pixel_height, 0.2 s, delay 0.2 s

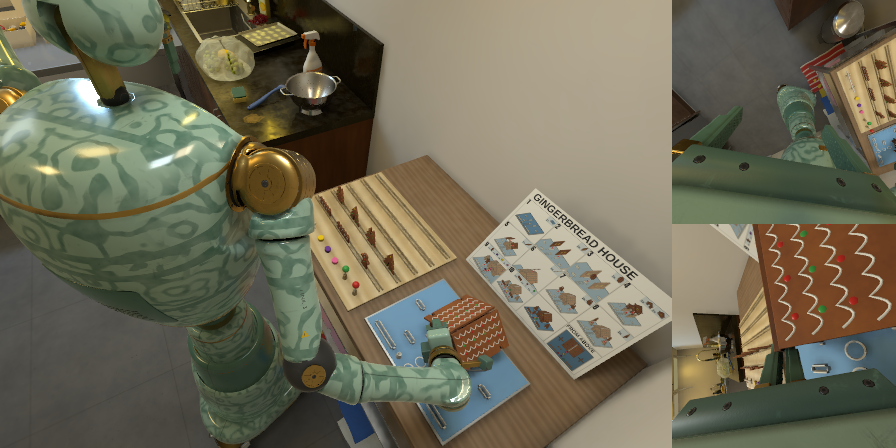R 284 830 359, 18 54 83, 31 77 -56, 6. L -431 422 842, 0 100 0, 96 0 -29, 110. Base. Camera 942, 3 77 64, 100 -3 0

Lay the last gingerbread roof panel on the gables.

R436325111500500500512 L153062520 B500500500
